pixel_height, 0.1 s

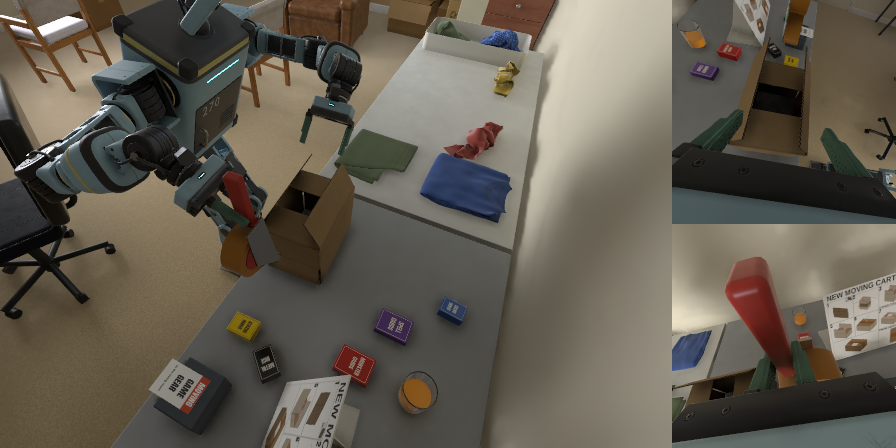R -159 493 416, 80 49 -34, -40 3 -91, 22. L -22 579 754, -30 70 -65, -91 -1 41, 109. Base. Camera 905, 2 78 63, 100 -3 0

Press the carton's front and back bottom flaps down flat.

R257219394499498500478 L318160304500497500500 B500500500
